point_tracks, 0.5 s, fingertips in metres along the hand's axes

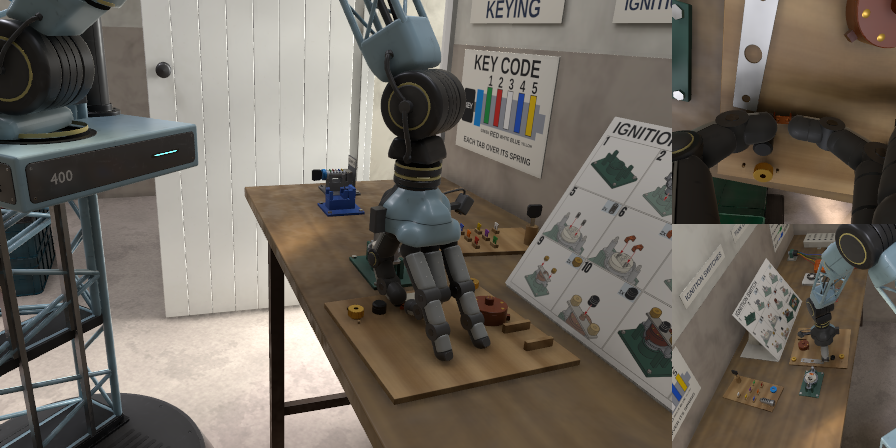R 96 115 768, -4 94 33, 50 31 -81, 9, tips 0 -18 158, 30 114 166, 0 14 160, -30 114 165. Camera 376, 3 -94 -33
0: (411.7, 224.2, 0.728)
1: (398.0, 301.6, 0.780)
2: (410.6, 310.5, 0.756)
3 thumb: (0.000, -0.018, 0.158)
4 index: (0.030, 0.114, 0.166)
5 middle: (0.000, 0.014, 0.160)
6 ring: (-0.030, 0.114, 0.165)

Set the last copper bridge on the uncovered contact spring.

0: (411.6, 178.3, 0.726)
1: (401.8, 259.7, 0.775)
2: (406.3, 265.5, 0.757)
3 thumb: (0.000, -0.017, 0.157)
4 index: (0.030, 0.116, 0.164)
5 middle: (0.000, 0.011, 0.158)
6 ring: (-0.030, 0.109, 0.169)
